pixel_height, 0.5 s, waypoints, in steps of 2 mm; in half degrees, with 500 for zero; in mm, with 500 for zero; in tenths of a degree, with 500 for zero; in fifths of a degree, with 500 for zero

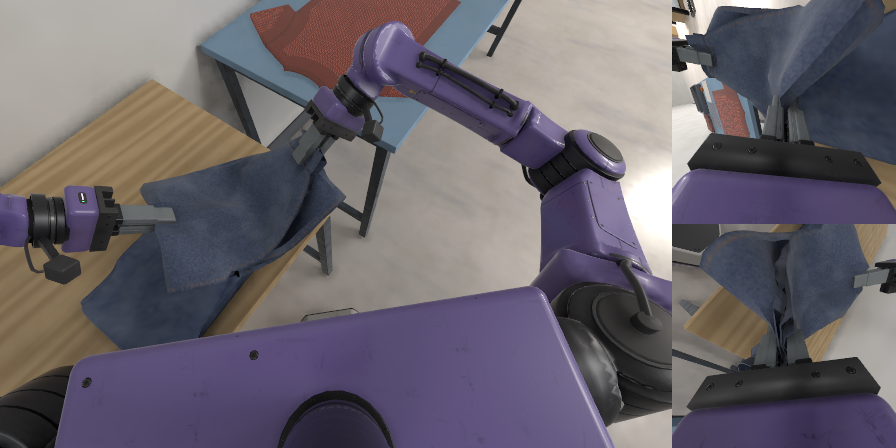R -58 421 327, -63 70 -34, -62 -72 -33, 14. L -292 422 198, 63 70 34, -61 72 -33, 9. Base. Head -9 66. Camera 1428, 0 91 41, 100 0 0

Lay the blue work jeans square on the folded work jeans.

R304155504500500500493 L163218503500500500496 B512501652
